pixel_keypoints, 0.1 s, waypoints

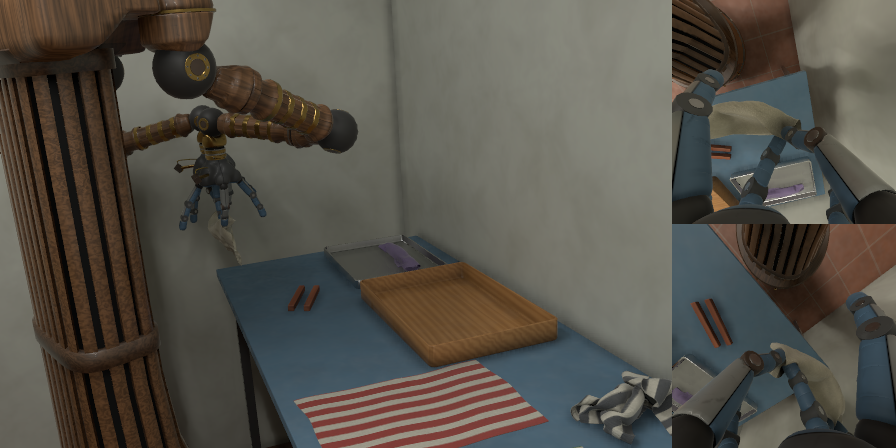R -328 -14 2006, 7 96 26, -38 -22 90, 0, tips 0 -9 181, 118 0 176, 0 10 181, -119 0 176. L -360 -58 2189, 16 93 34, -73 -12 67, 0, tips 0 8 179, 115 0 177, -1 -10 181, -129 0 171. Base. Camera 725, -8 -96 -26

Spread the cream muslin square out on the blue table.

R375432498380493497379491497t500509495i500500500m500488494r500500500 L368420496375473497379474498t500485491i501500500m500523486r500500500 B500500500
